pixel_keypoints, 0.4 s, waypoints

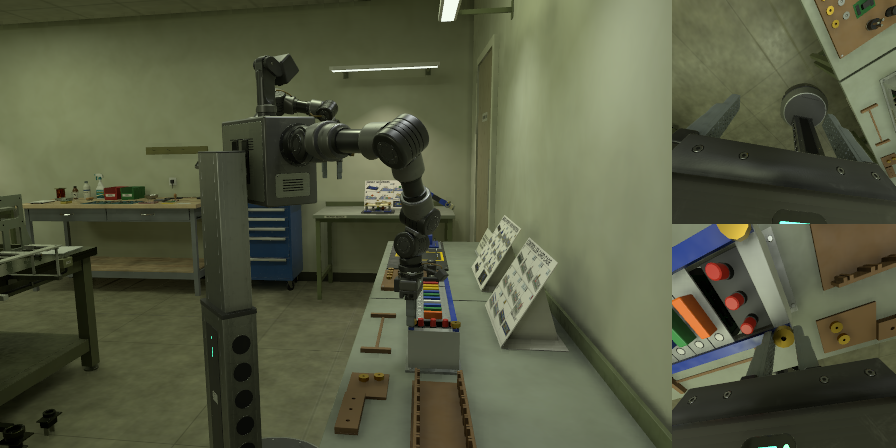R 203 257 1395, 2 99 15, -29 15 -95, 26. L -18 -211 2277, 2 99 15, 54 11 -84, 110. Base. Camera 605, -2 -99 -15

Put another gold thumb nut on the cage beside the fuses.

R574577501577640488571642514 L494386500 B500500500
